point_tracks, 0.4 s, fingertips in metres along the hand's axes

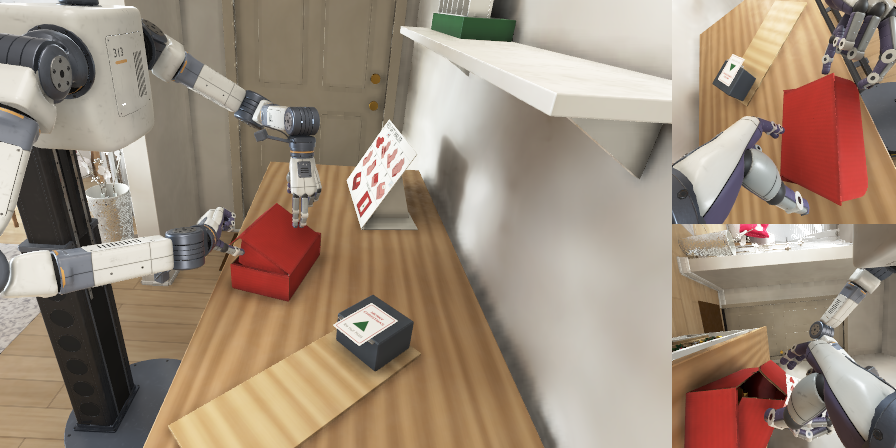R -249 34 1034, 50 27 82, -46 -72 52, 70, tips 15 5 124, 24 89 125, 7 89 125, -10 40 66, -21 39 59. L -110 -47 1127, -19 62 76, -25 -78 58, 96, tips 15 12 123, 23 -106 124, 7 -106 126, -10 -40 66, -22 -39 60. Camera 1485, 6 -88 -46
0: (193.9, 223.7, 0.936)
1: (238.7, 251.0, 1.011)
2: (226.2, 223.8, 1.058)
3 thumb: (0.015, 0.005, 0.124)
4 index: (0.024, 0.089, 0.125)
5 middle: (0.007, 0.089, 0.125)
6 ring: (-0.010, 0.040, 0.066)
7 little: (-0.021, 0.039, 0.059)
10: (299.3, 172.7, 1.036)
11: (289.3, 189.0, 1.160)
12: (297.7, 222.2, 1.093)
13 thumb: (0.015, 0.012, 0.123)
14 index: (0.023, -0.106, 0.124)
15 middle: (0.007, -0.106, 0.126)
16 ring: (-0.010, -0.040, 0.066)
17 little: (-0.022, -0.039, 0.060)

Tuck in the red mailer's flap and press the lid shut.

0: (196.4, 228.8, 0.941)
1: (238.4, 255.4, 1.023)
2: (224.7, 227.8, 1.066)
7 little: (-0.020, 0.039, 0.059)
10: (310.2, 184.9, 1.017)
11: (288.2, 195.9, 1.131)
12: (307.5, 231.3, 1.088)
15 middle: (0.007, -0.107, 0.126)
17 little: (-0.021, -0.039, 0.060)
